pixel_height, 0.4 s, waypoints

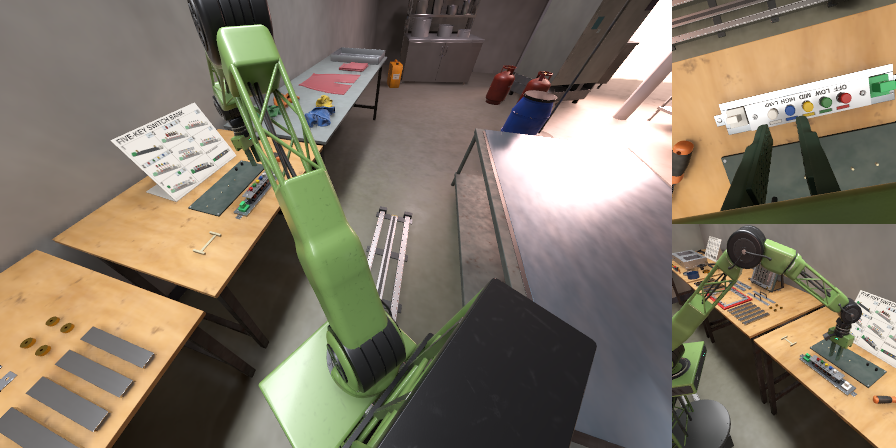R -347 548 865, 19 98 -8, -28 -2 -96, 28. Base. Camera 676, 0 74 68, 100 0 0

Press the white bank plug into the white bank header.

R251163149510503522500 B500500500
